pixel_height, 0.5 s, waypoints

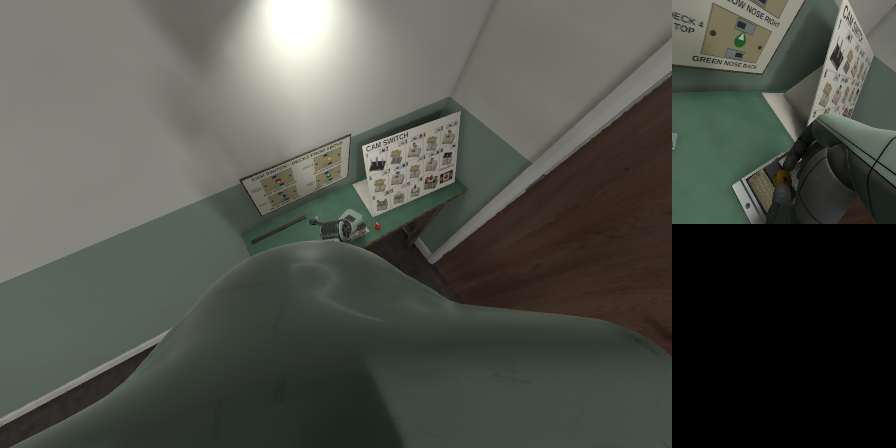R 49 894 429, 1 100 3, 56 -3 83, 10, tips 22 35 129, 24 76 131, 8 52 89, -13 49 80. Camera 965, 0 89 45, 100 0 0

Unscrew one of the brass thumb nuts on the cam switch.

R346228072500473500496t500502499i500496499m500500496r500500496
